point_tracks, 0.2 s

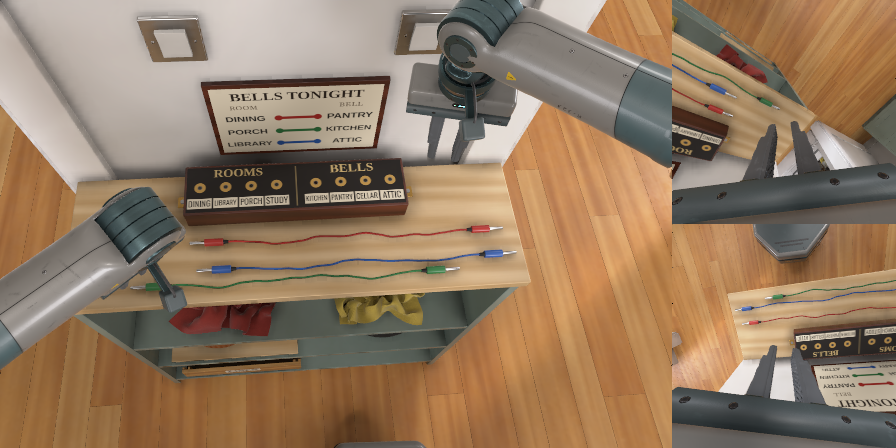R 164 -112 788, 5 36 93, -98 -16 11, 24. L -317 76 802, -39 29 88, -65 58 -48, 23. Base. Camera 957, 4 -43 -90
0: (457.0, 103.0, 0.676)
1: (458.1, 150.7, 0.785)
2: (429.0, 146.4, 0.790)
10: (132.6, 254.5, 0.697)
11: (116.8, 281.6, 0.792)
12: (140.5, 263.9, 0.812)
base: (0.000, 0.000, 0.000)

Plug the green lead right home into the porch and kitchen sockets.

0: (453.6, 133.9, 0.695)
1: (460.6, 174.8, 0.803)
2: (433.0, 166.8, 0.812)
10: (140.1, 252.3, 0.717)
11: (120.7, 279.8, 0.809)
12: (142.0, 260.3, 0.831)
